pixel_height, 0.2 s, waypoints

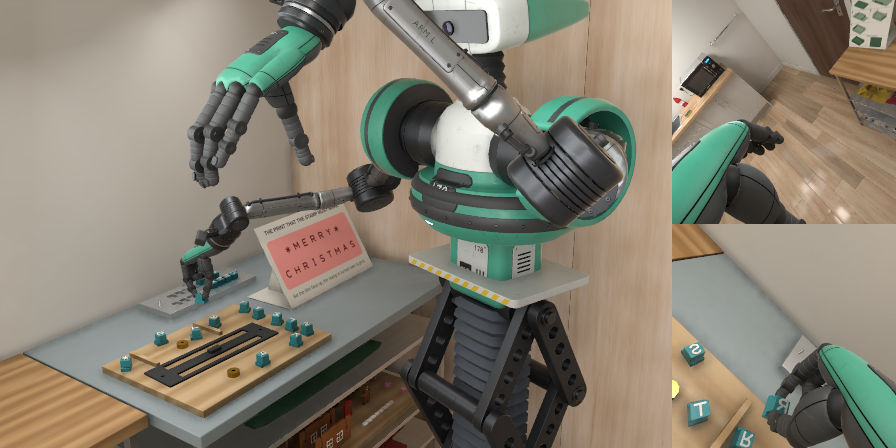R -337 631 1546, 0 100 0, -90 0 44, 6, tips 15 31 124, 17 59 125, 7 45 63, -10 42 56, -22 41 51. L -87 153 720, 0 100 0, 84 0 54, 96, tips 15 12 123, 21 -106 124, 4 -106 125, -13 -107 122, -28 -104 102. Base. Camera 728, -1 29 96, 100 3 0

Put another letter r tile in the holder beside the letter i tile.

R196282097500505500494t503517494i502485494m500500500r500501499l501499501 L255161575500500500500 B500500500
